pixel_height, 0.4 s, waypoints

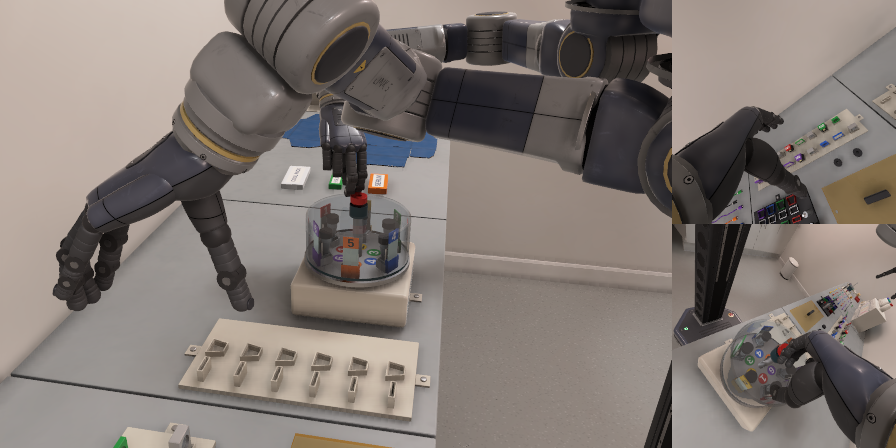R 30 413 995, -1 100 -1, 22 -1 -98, 35, tips 15 20 125, 22 69 125, 5 71 124, -10 40 66, -22 39 60. L -127 253 396, 0 100 0, 98 0 -18, 96, tips 15 12 123, 21 -106 124, 4 -106 125, -13 -107 122, -28 -104 102. Base. Camera 612, 1 44 90, 100 -1 0

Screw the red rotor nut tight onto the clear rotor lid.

R367187197500487499504t500500500i501504501m502505502r500500500l500500500 L169286360500500500500 B500500500
